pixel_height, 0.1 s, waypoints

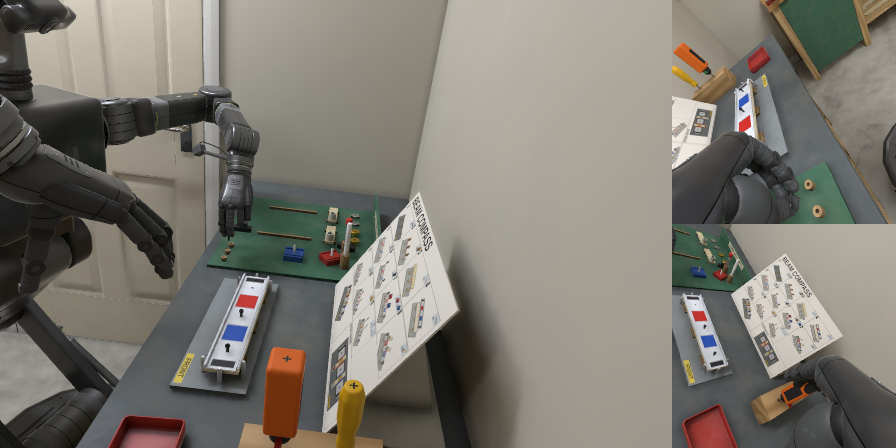R -215 265 395, 0 100 0, 84 0 54, 96, tips 15 -12 123, 21 106 124, 4 106 125, -13 107 122, -28 104 102. L -205 513 984, 1 100 0, -5 0 100, 0, tips 15 -39 125, 24 -55 125, 6 -54 126, -10 -41 63, -21 -39 57. Base. Camera 593, 5 43 90, 99 -11 0

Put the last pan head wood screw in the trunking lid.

R097269328501500499500t500500500 L238236099500498501500t500495499i499502499m500501500r500500500l499500500 B500500500
